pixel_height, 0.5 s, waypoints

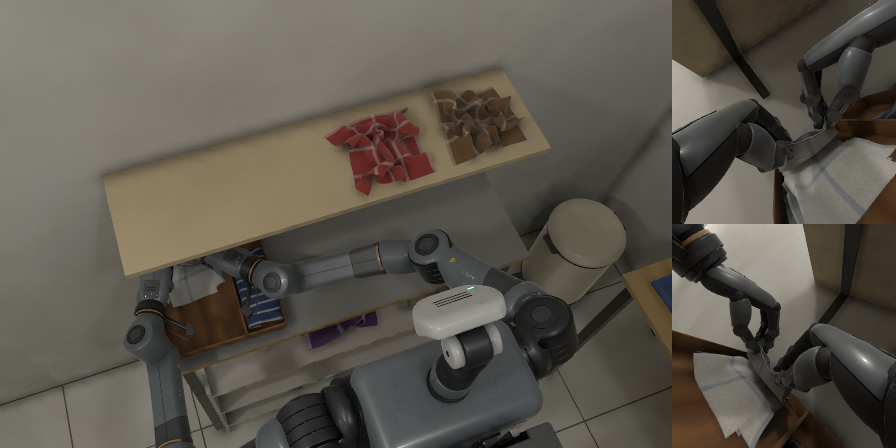R -279 1424 681, -59 74 33, -65 -68 35, 0, tips 15 39 125, 24 51 125, 6 52 126, -13 48 121. L -352 1424 665, -1 73 68, 3 68 -73, 0, tips 17 -41 122, 24 -56 124, 6 -56 124, -13 -51 121. Base. Camera 1501, 2 88 48, 100 -3 0

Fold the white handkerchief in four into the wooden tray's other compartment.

R203267069499500500501t504524491i499486494m500491495r500501500 L171274067498500500500t501494498i500504498m500502499r500500500
